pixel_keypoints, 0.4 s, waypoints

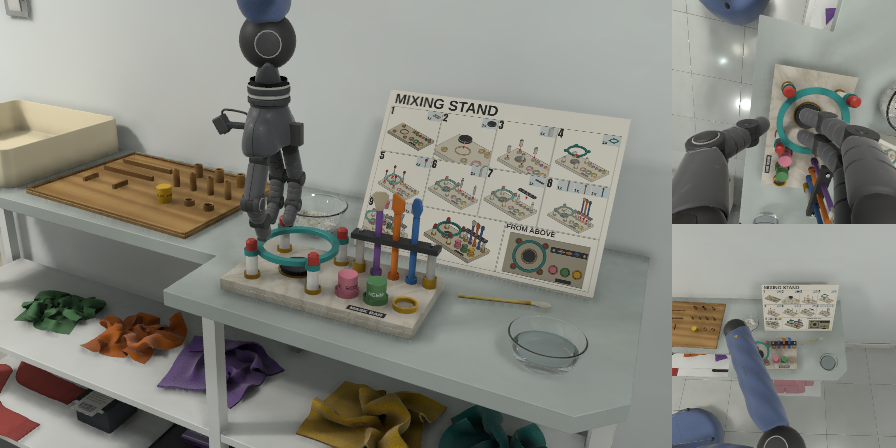R -97 -7 990, -2 91 41, 33 -38 87, 37, tips 0 -30 176, 15 29 178, -15 29 178. Base. Camera 518, 3 -92 -40

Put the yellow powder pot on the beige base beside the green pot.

R384352608379465603394446603t500500500i500500500m500500500 B500500500
